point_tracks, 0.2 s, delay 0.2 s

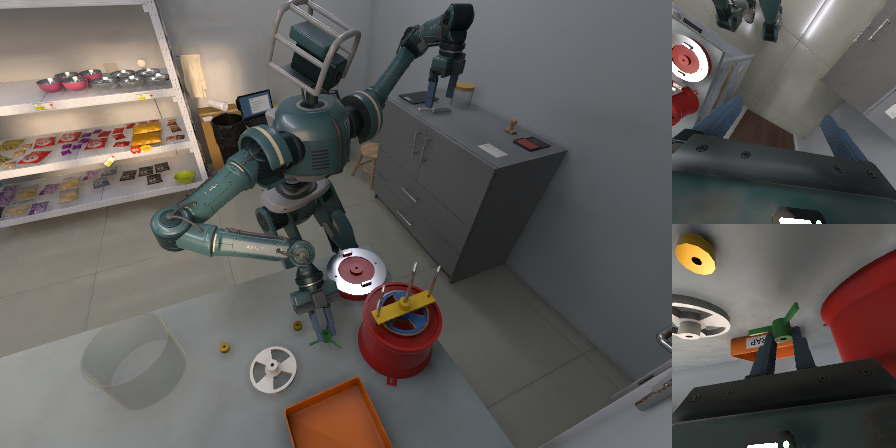R -24 270 763, 28 96 4, 90 -28 34, 23. L 320 -388 954, -2 75 66, 70 -46 54, 110. Base. Camera 775, 1 -75 -66
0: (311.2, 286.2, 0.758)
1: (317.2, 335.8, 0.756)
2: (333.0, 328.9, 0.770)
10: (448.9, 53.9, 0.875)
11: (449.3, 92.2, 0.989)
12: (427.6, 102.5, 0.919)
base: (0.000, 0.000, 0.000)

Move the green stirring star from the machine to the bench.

0: (310.7, 291.9, 0.773)
1: (320.7, 338.8, 0.774)
2: (328.1, 335.4, 0.781)
